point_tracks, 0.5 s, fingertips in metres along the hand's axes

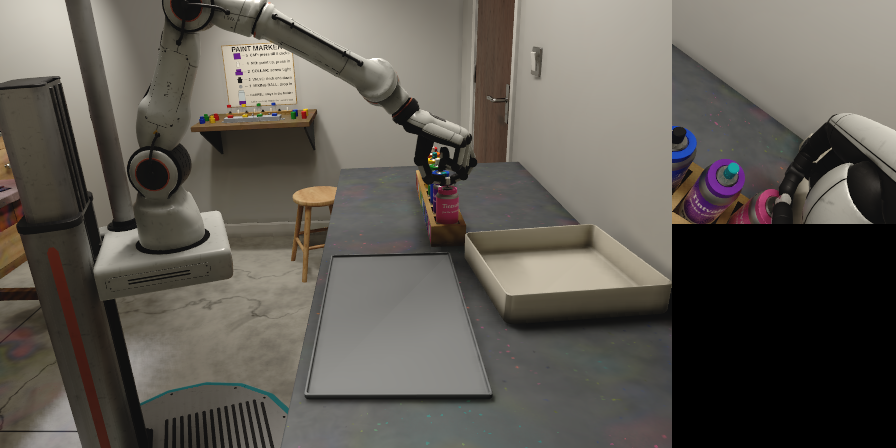R 261 -90 1244, 15 92 35, 99 -12 -12, 0, tips 25 51 154, 26 81 157, 9 64 89, -14 61 80, -31 59 72. Base. Camera 517, -6 -93 -36
0: (443.4, 133.6, 1.201)
1: (443.1, 184.9, 1.245)
2: (451.8, 183.8, 1.243)
3 thumb: (0.025, 0.051, 0.154)
4 index: (0.026, 0.081, 0.157)
5 middle: (0.009, 0.064, 0.089)
6 ring: (-0.014, 0.061, 0.080)
7 little: (-0.031, 0.059, 0.072)
base: (0.000, 0.000, 0.000)

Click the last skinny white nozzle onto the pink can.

0: (443.3, 137.6, 1.205)
1: (443.0, 188.6, 1.249)
2: (451.7, 187.5, 1.246)
3 thumb: (0.025, 0.051, 0.155)
4 index: (0.026, 0.080, 0.156)
5 middle: (0.009, 0.063, 0.089)
6 ring: (-0.015, 0.061, 0.080)
7 little: (-0.030, 0.059, 0.073)
